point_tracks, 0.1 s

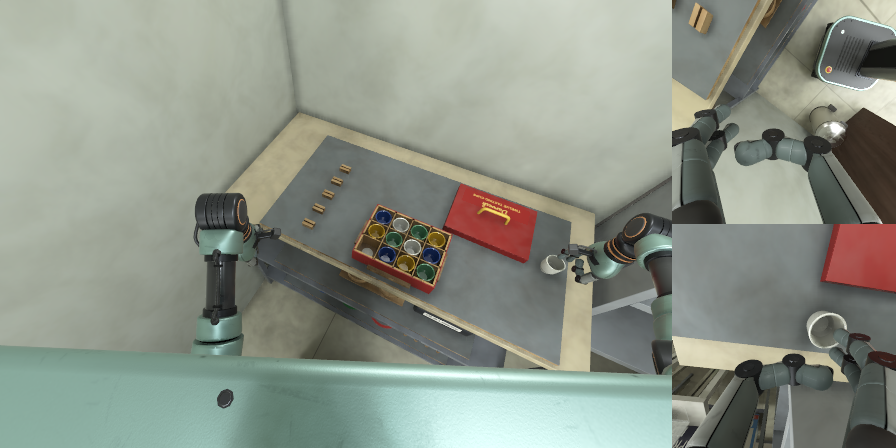R 640 143 749, 0 53 85, 30 -81 50, 17, tips 0 26 100, 12 62 146, -12 60 147. L -201 87 697, 1 46 89, 14 88 -46, 19, tips 0 -26 100, 12 -66 146, -12 -59 147. Base. Camera 1677, 0 -52 -85
0: (606.0, 256.9, 0.647)
1: (569.8, 281.6, 0.740)
2: (568.0, 269.3, 0.759)
3: (0.000, 0.026, 0.100)
4: (0.012, 0.062, 0.146)
5: (-0.012, 0.060, 0.147)
10: (241.4, 237.6, 0.591)
11: (256.0, 264.3, 0.688)
12: (255.9, 250.0, 0.706)
13: (0.000, -0.026, 0.100)
14: (0.012, -0.066, 0.146)
15: (-0.012, -0.059, 0.147)
base: (0.000, 0.000, 0.000)

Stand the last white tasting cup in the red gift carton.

0: (603.8, 257.8, 0.652)
1: (568.3, 282.1, 0.745)
2: (566.5, 270.0, 0.763)
3: (0.000, 0.027, 0.101)
4: (0.012, 0.061, 0.146)
10: (241.2, 237.7, 0.591)
11: (255.9, 264.5, 0.688)
12: (255.8, 249.9, 0.706)
13: (0.000, -0.025, 0.098)
14: (0.012, -0.065, 0.146)
